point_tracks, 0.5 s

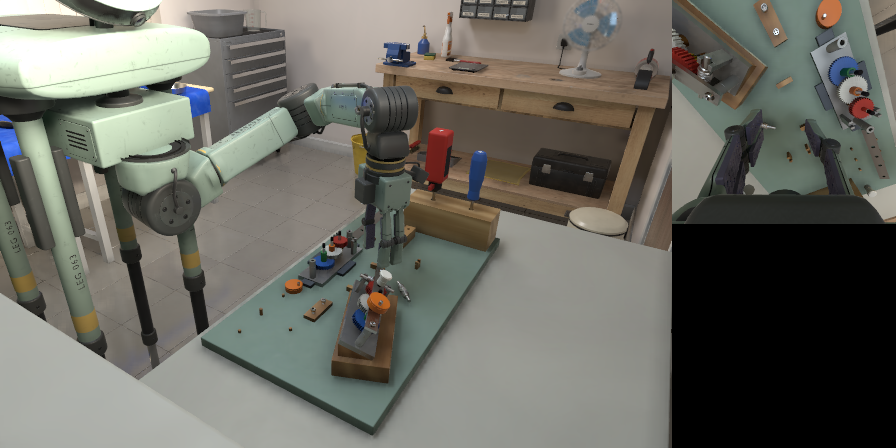R 76 42 847, -2 88 47, -48 -42 77, 55. Base. Camera 1384, 1 -88 -47
0: (382.7, 184.1, 0.790)
1: (390.1, 256.7, 0.818)
2: (367.0, 237.3, 0.876)
base: (0.000, 0.000, 0.000)

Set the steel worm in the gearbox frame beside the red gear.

0: (413.5, 213.1, 0.790)
1: (418.3, 288.7, 0.807)
2: (398.0, 260.5, 0.885)
